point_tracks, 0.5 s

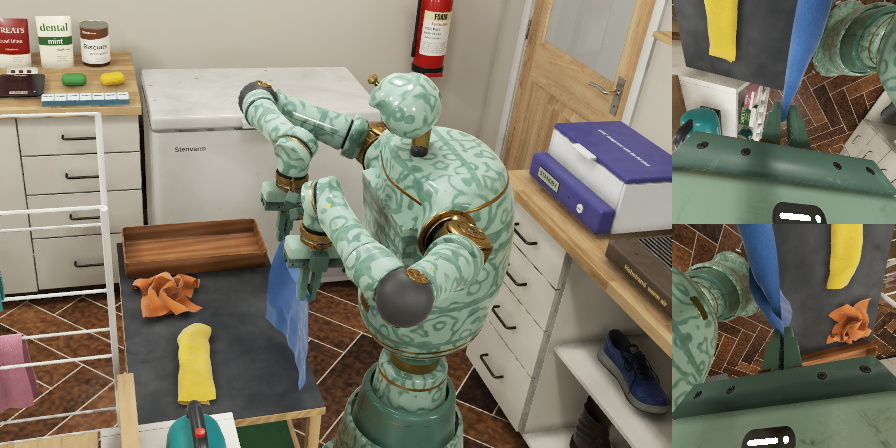R -116 24 1696, -16 87 47, -94 0 -33, 3. L -56 135 1516, -16 86 48, 95 0 32, 10. Base. Camera 1132, 8 -86 -50
0: (289.5, 185.4, 1.639)
1: (286.9, 234.0, 1.700)
2: (277.0, 234.0, 1.692)
10: (315.5, 239.8, 1.459)
11: (313.5, 291.8, 1.521)
12: (298.9, 292.2, 1.511)
base: (0.000, 0.000, 0.000)

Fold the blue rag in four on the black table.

0: (289.7, 185.7, 1.641)
1: (286.9, 234.1, 1.702)
2: (277.6, 234.2, 1.695)
10: (315.8, 240.9, 1.458)
11: (313.2, 292.9, 1.520)
12: (300.0, 293.3, 1.511)
